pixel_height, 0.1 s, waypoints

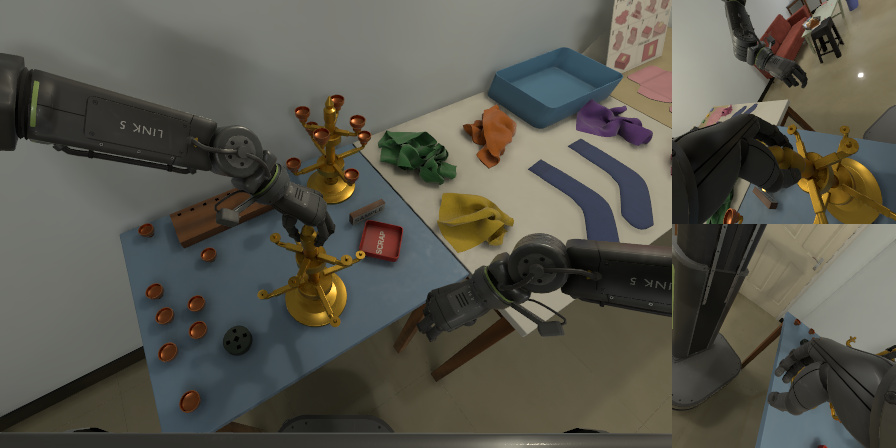R 181 549 167, 0 100 0, -97 0 -26, 20, tips 13 23 105, 20 56 105, 5 56 106, -8 34 55, -18 33 50. L -49 466 302, -1 100 0, -99 -1 12, 21, tips 14 -22 104, 20 -56 105, 5 -56 105, -8 -34 52, -17 -33 47. Base. Head 0 54. Camera 731, 0 81 58, 100 0 0

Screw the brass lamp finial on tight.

R440329182500500500501t499499500i500500500m500500500r500500500l500500500 L307236266500552499485t501480493i499509497m500509497r500500499l501500499 B499500500 E505499
